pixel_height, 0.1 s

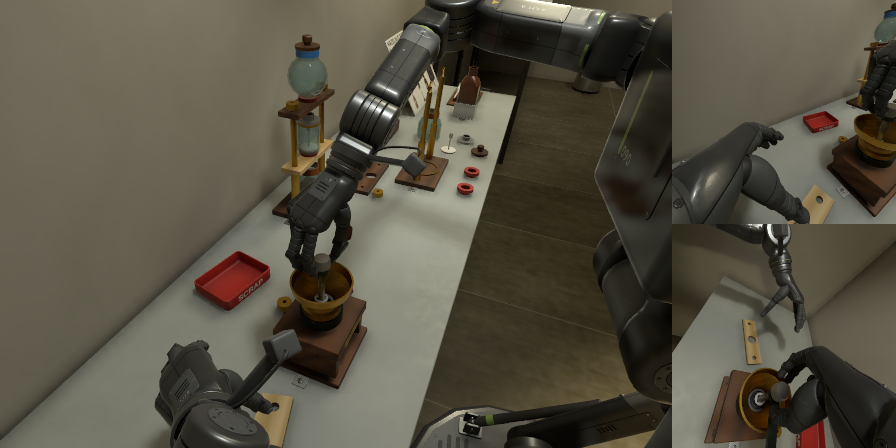R -10 439 518, 0 100 1, -73 1 -69, 40, tips 15 20 124, 24 74 125, 6 74 125, -10 40 66, -21 39 60. L -124 488 338, 20 83 53, 80 17 -57, 96, tips 15 12 123, 21 -106 124, 4 -106 125, -13 -107 122, -28 -104 102. Base. Camera 650, 1 58 81, 100 -2 0

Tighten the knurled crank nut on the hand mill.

R321258210500470500500t500500500i500500500m500500500r500500500l500500500 L229376162500500500500 B500500500
